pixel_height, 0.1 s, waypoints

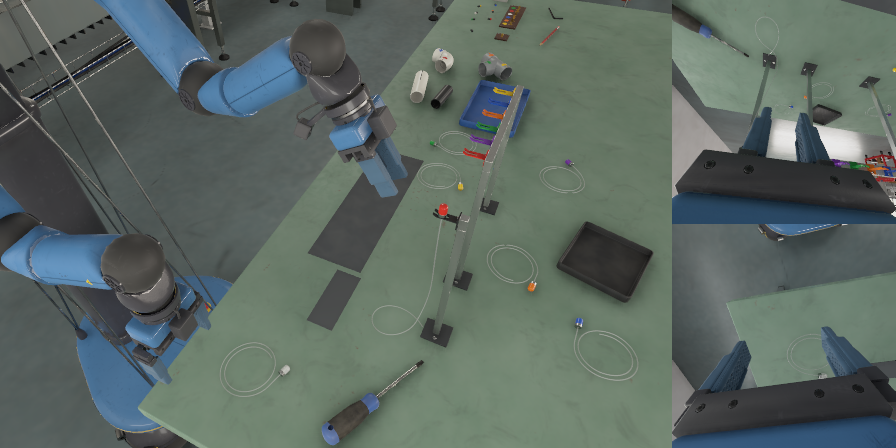R -272 677 361, 0 100 0, 42 0 91, 94. L 71 481 537, 47 85 -23, 43 0 90, 34. Camera 766, -2 73 68, 100 3 0

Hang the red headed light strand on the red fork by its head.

R181347089 L407183327493501486500
